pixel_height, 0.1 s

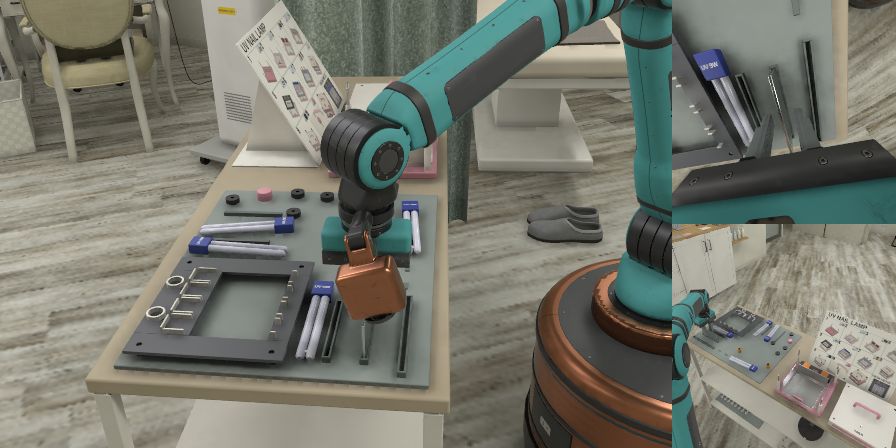R 17 549 768, 0 100 0, 99 0 -15, 30. Camera 610, -2 48 87, 100 5 0

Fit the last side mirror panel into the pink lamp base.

R368302061500500500470
